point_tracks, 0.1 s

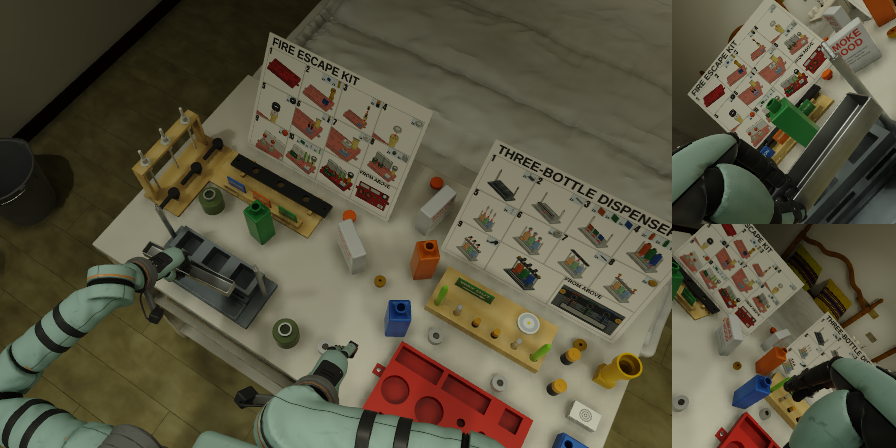R -11 234 842, 0 46 89, 52 -76 39, 81, tips 13 -10 103, 18 89 104, 3 90 105. L -311 98 1130, 4 36 93, -53 80 -28, 0, tips 13 -34 104, 17 -45 105, 4 -44 105. Base. Camera 1192, 0 -45 -89
0: (326.6, 358.7, 0.735)
1: (309.8, 407.0, 0.822)
2: (345.0, 349.5, 0.861)
3: (0.013, -0.010, 0.103)
4: (0.018, 0.089, 0.104)
5: (0.003, 0.090, 0.105)
10: (162.3, 253.0, 1.018)
11: (178.9, 275.1, 1.127)
12: (184.9, 267.0, 1.133)
13: (0.013, -0.034, 0.104)
14: (0.017, -0.045, 0.105)
15: (0.004, -0.044, 0.105)
base: (0.000, 0.000, 0.000)

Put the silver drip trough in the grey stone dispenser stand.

0: (326.8, 358.8, 0.735)
1: (309.9, 407.2, 0.822)
2: (345.1, 349.6, 0.861)
10: (171.5, 265.1, 1.068)
11: (186.6, 285.1, 1.177)
12: (192.3, 277.3, 1.182)
13: (0.014, -0.050, 0.098)
14: (0.017, -0.035, 0.100)
15: (0.004, -0.038, 0.102)
